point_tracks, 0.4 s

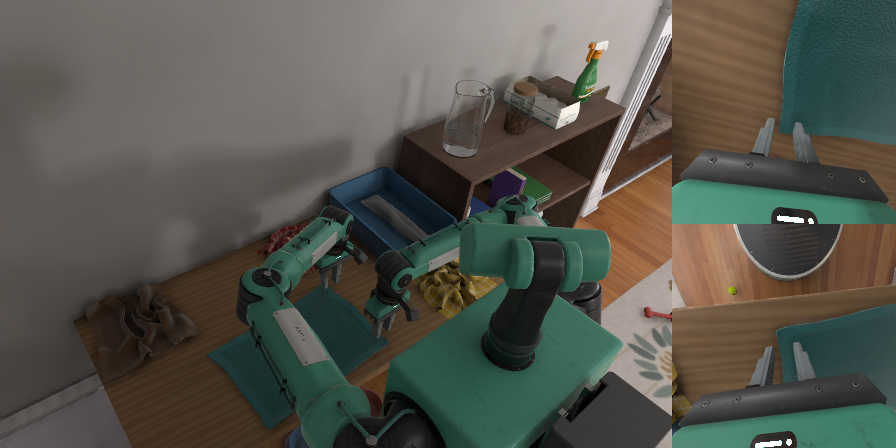R 116 267 1396, -9 77 63, -75 36 -55, 28. L -17 157 1515, -8 77 63, -76 36 -54, 28. Base. Camera 1158, 4 -75 -66
0: (387.8, 295.3, 1.321)
1: (387.3, 323.5, 1.409)
2: (373.9, 332.3, 1.383)
10: (331.9, 247.3, 1.440)
11: (321.9, 283.4, 1.502)
12: (335.3, 276.1, 1.528)
base: (0.000, 0.000, 0.000)

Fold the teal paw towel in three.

0: (387.0, 300.8, 1.335)
1: (385.7, 328.4, 1.423)
2: (372.6, 337.0, 1.396)
10: (331.8, 252.8, 1.454)
11: (321.8, 288.3, 1.516)
12: (335.0, 281.0, 1.542)
